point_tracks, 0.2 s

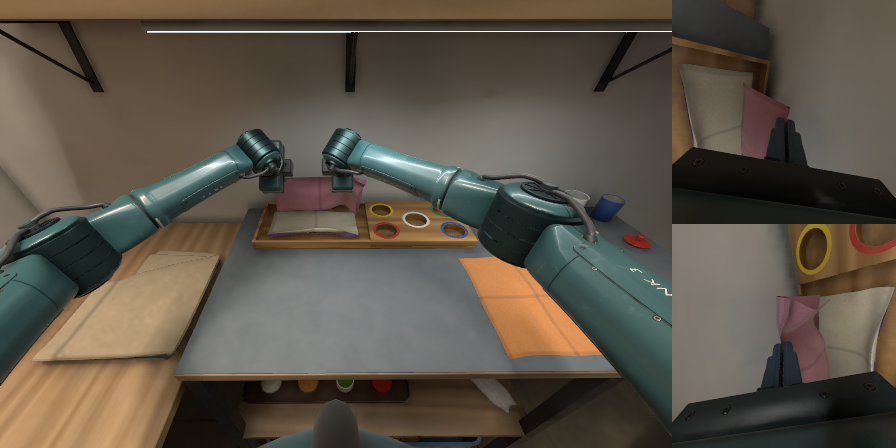R 15 -124 683, 1 5 100, 1 100 -5, 2. L -145 -122 686, -1 5 100, 0 -100 5, 2. Base. Head 0 38. Camera 480, 0 -79 -61
0: (341.4, 162.9, 0.563)
1: (340.5, 171.5, 0.684)
2: (340.6, 179.8, 0.682)
10: (268.7, 163.8, 0.566)
11: (279.9, 172.3, 0.686)
12: (279.8, 180.6, 0.685)
base: (0.000, 0.000, 0.000)
head: (-0.001, 0.662)

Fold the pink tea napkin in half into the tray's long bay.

0: (340.7, 163.3, 0.588)
1: (340.3, 169.6, 0.708)
2: (340.3, 177.7, 0.708)
10: (270.1, 164.4, 0.590)
11: (280.6, 170.8, 0.710)
12: (280.6, 178.4, 0.710)
